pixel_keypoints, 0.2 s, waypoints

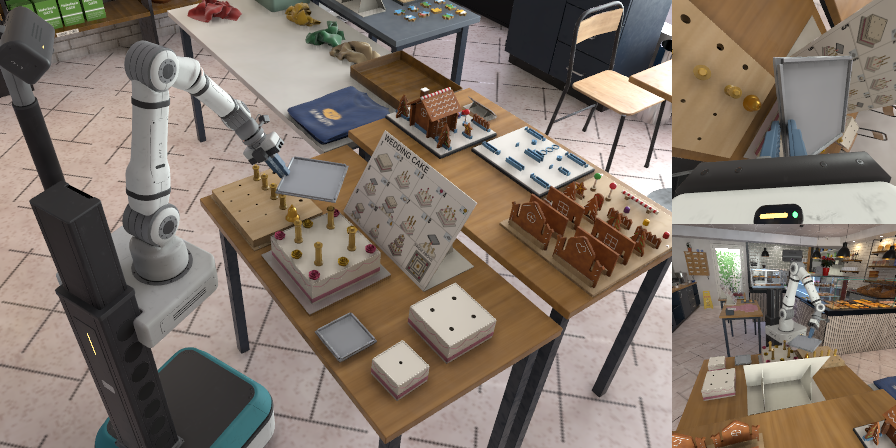R -157 -154 1882, 57 69 44, 79 -32 -53, 11. Base. Camera 1330, 1 -75 -66

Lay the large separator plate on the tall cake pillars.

R429376487450426482455423483
